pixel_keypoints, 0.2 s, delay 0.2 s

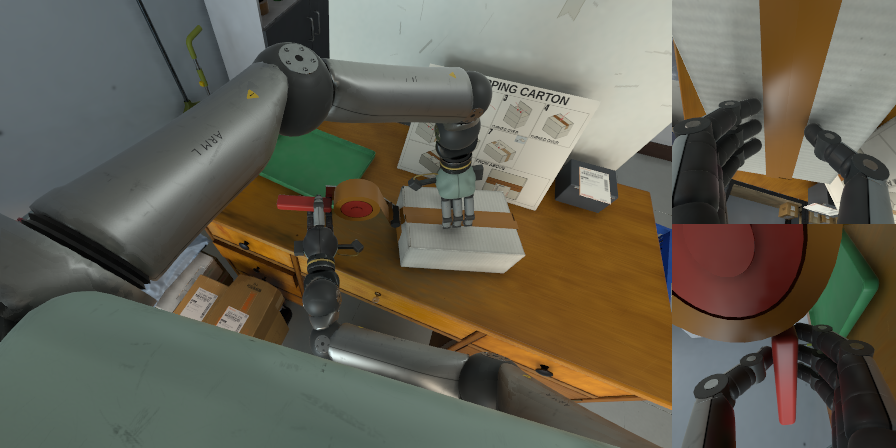R -41 -45 711, -6 -84 55, -1 55 84, 16, tips 0 -17 144, 23 17 147, 0 16 147, -23 16 146. L 281 -29 702, 27 62 74, 7 -78 63, 42, tips 0 30 144, 23 -30 146, 0 -30 147, -23 -30 146. Base. Head 15 57. Camera 700, 0 -54 -84

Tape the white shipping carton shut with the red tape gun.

R489536501487468510486475493t500527487i500480491m500482493r500481492 L615430513611470514616501506t500508503i500500500m500500500r500500500 B500500500 E499500
